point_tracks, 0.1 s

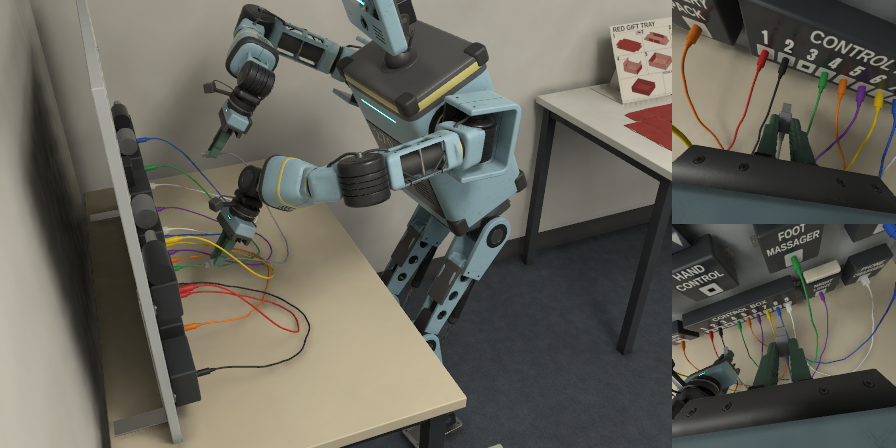R -302 -182 1652, -54 78 31, -24 -50 83, 16. L -280 81 1577, -49 84 22, -45 -46 76, 16. Base. Camera 1007, -3 -85 -53
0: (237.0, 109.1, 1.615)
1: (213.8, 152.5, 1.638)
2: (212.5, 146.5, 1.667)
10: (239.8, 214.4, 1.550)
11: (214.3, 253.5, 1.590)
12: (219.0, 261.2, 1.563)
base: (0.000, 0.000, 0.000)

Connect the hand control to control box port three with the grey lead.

0: (225.3, 113.1, 1.608)
1: (202.7, 156.3, 1.633)
2: (201.3, 152.9, 1.649)
10: (224.1, 224.0, 1.548)
11: (199.3, 263.1, 1.586)
12: (201.1, 267.7, 1.570)
